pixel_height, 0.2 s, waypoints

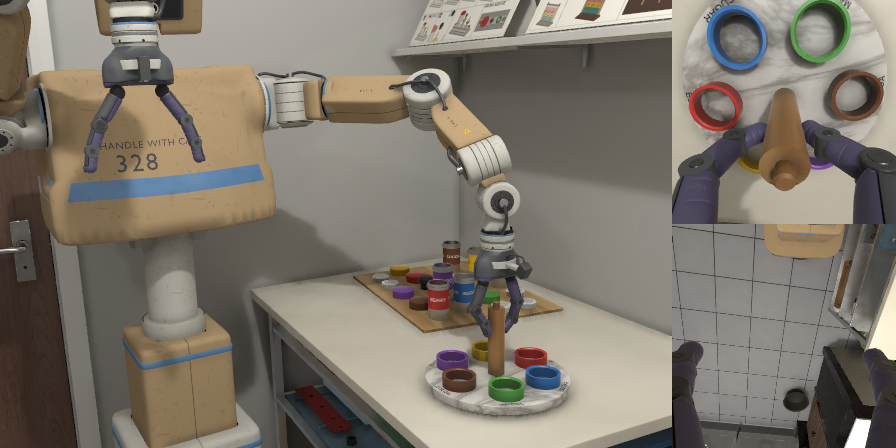R -264 99 962, 0 100 0, 88 0 48, 126, tips 0 -74 146, 0 74 147. L 270 457 1203, 0 100 0, -90 0 -44, 23, tips 0 20 145, 0 -19 146. Base. Camera 568, -1 21 98, 100 4 0

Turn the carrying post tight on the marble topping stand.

R145156469500500500500 L496325113500490500496t500502500i500499500 B500500500
